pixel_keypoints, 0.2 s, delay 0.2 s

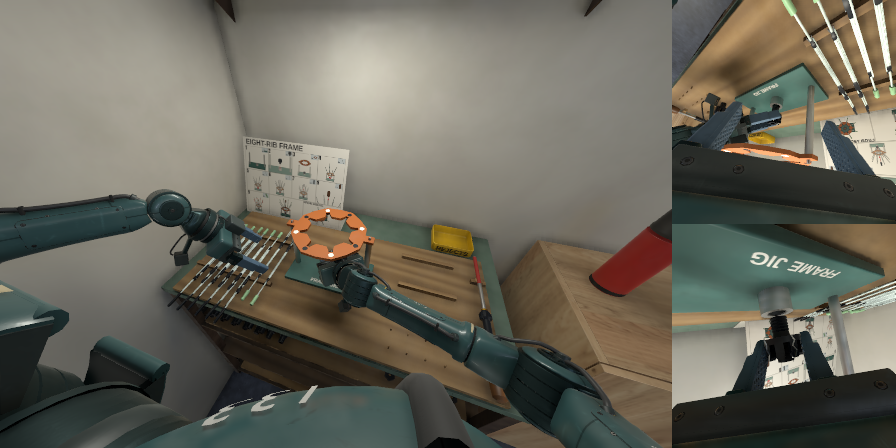R -18 96 655, -32 -17 93, -93 24 -27, 39. L -189 69 549, 54 48 69, -37 -60 71, 96. Base. Head 19 40. Camera 1342, 0 -77 -64

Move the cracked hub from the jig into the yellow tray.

R509576484498551479492553495 B500500500 E500500
